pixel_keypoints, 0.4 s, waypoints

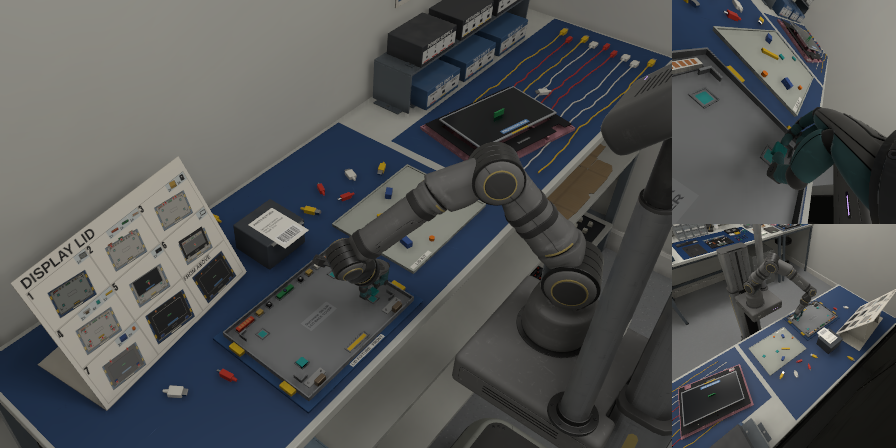R 79 143 1513, 0 73 68, 67 -51 54, 7, tips 15 25 91, 15 51 92, 6 38 53. Base. Camera 1169, 0 -73 -68

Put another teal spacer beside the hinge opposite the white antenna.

R539541502533605503539597500t501507497i501494497m500500500 B500500500
